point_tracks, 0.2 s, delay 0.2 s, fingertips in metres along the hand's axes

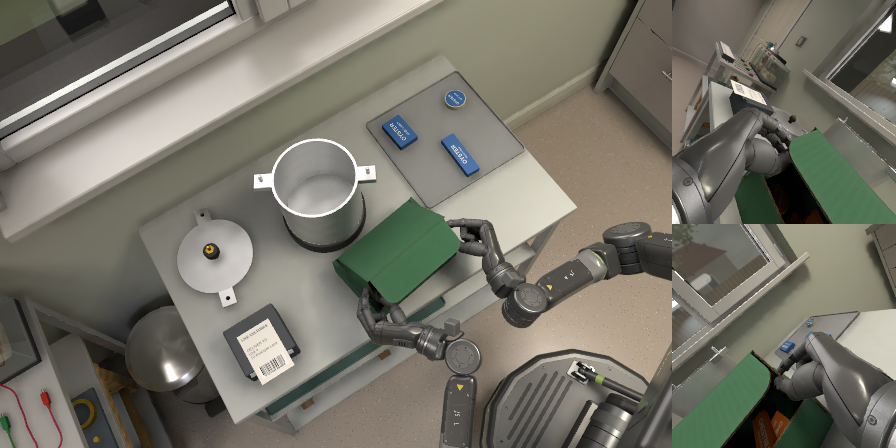R 232 9 1258, -87 -26 41, 37 -90 21, 0, tips 13 37 124, 18 52 125, 6 45 62, -11 43 56, -22 42 51. L 69 143 1219, -41 -73 55, 91 -38 17, 0, tips 14 -38 124, 25 -52 124, 5 -51 125, -10 -43 56, -22 -42 51. Base. Camera 1294, -10 -38 -92
0: (501.5, 243.2, 1.209)
1: (443.6, 231.7, 1.256)
2: (446.8, 223.1, 1.260)
3 thumb: (0.013, 0.037, 0.124)
4 index: (0.018, 0.052, 0.125)
5 middle: (0.006, 0.045, 0.062)
6 ring: (-0.011, 0.043, 0.056)
7 little: (-0.022, 0.042, 0.051)
10: (396.1, 342.6, 1.153)
11: (373.1, 291.3, 1.221)
12: (364.3, 295.2, 1.217)
13 thumb: (0.014, -0.038, 0.124)
14 index: (0.025, -0.052, 0.124)
15 middle: (0.005, -0.051, 0.125)
16 ring: (-0.010, -0.043, 0.056)
17 little: (-0.022, -0.042, 0.051)
base: (0.000, 0.000, 0.000)

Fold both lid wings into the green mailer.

0: (501.4, 243.5, 1.209)
1: (443.5, 233.7, 1.258)
2: (446.5, 225.0, 1.263)
3 thumb: (0.013, 0.036, 0.124)
4 index: (0.018, 0.053, 0.125)
6 ring: (-0.010, 0.043, 0.056)
7 little: (-0.021, 0.042, 0.051)
10: (395.5, 342.5, 1.156)
11: (373.0, 291.8, 1.226)
12: (364.0, 295.8, 1.222)
13 thumb: (0.015, -0.052, 0.119)
14 index: (0.022, -0.045, 0.122)
15 middle: (0.006, -0.049, 0.124)
